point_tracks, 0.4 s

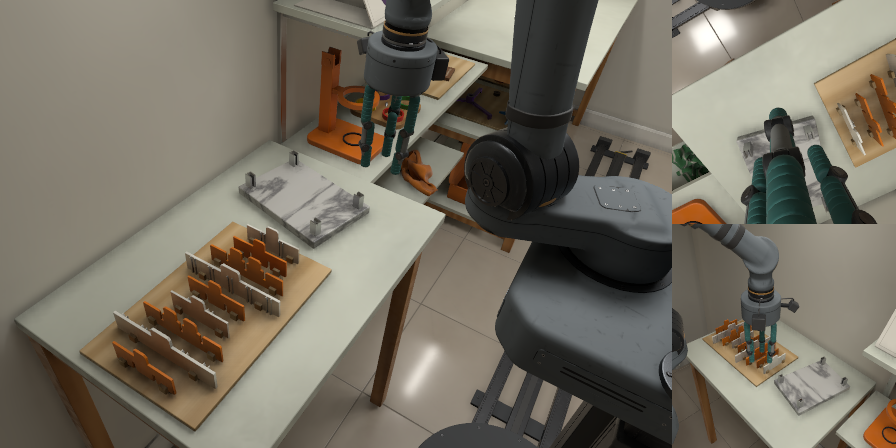R 79 -112 880, -9 75 66, -29 61 -73, 44. Camera 1535, 7 -75 -66
0: (393.5, 91.2, 0.801)
1: (386.2, 146.9, 0.903)
2: (377.7, 166.6, 0.856)

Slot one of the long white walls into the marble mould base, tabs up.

0: (342.1, 119.3, 0.767)
1: (332.6, 176.5, 0.863)
2: (337.4, 194.2, 0.827)
